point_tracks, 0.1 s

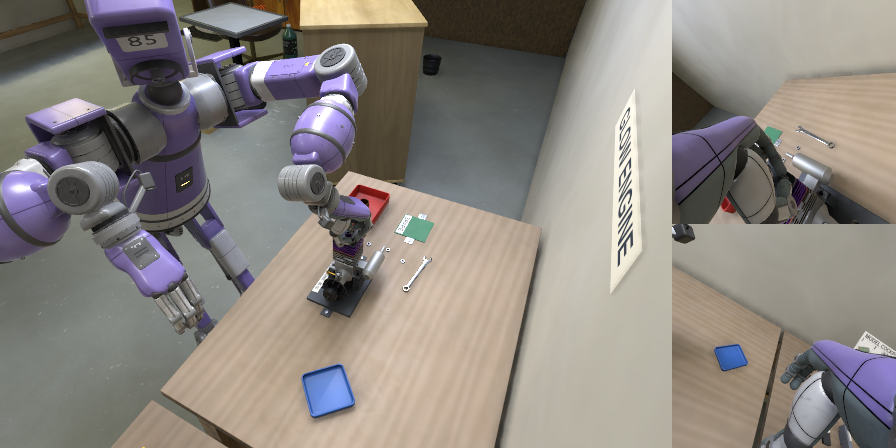R -256 128 654, 0 74 68, 78 42 -46, 69, tips 15 5 125, 21 89 125, 4 89 126, -12 89 122. L 37 40 900, 1 74 68, -85 36 -38, 0, tips 18 -34 106, 19 -55 107, 6 -43 74, -10 -40 65. Base. Camera 796, -1 -74 -68
0: (154.1, 250.9, 0.572)
1: (160.8, 288.4, 0.674)
2: (194.1, 316.4, 0.633)
3: (0.015, 0.005, 0.125)
4: (0.021, 0.089, 0.125)
5: (0.004, 0.089, 0.126)
6: (-0.012, 0.089, 0.122)
10: (352.8, 199.2, 0.819)
11: (347.7, 242.7, 0.896)
12: (355.2, 239.4, 0.904)
13: (0.018, -0.034, 0.106)
14: (0.019, -0.055, 0.107)
15: (0.006, -0.043, 0.074)
16: (-0.010, -0.040, 0.065)
base: (0.000, 0.000, 0.000)

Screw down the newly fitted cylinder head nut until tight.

0: (154.1, 250.8, 0.572)
1: (160.6, 288.3, 0.674)
2: (194.1, 316.3, 0.633)
6: (-0.012, 0.088, 0.122)
10: (353.6, 199.1, 0.819)
11: (347.7, 241.4, 0.899)
12: (356.6, 240.8, 0.901)
13: (0.019, -0.044, 0.102)
14: (0.021, -0.047, 0.104)
15: (0.006, -0.043, 0.071)
16: (-0.010, -0.040, 0.063)
